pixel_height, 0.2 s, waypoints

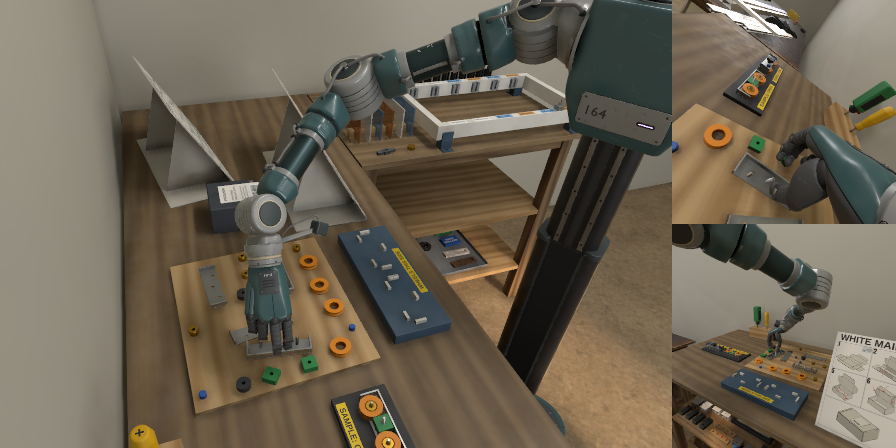R -72 694 580, 1 100 0, 20 0 -98, 30, tips 15 24 125, 24 69 125, 6 69 125, -10 40 66, -21 39 60. Base. Camera 754, 3 60 80, 100 -4 0

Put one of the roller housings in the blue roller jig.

R279343033500500500501t500500500i500500500m500500500r500500500l501500499 B500500500
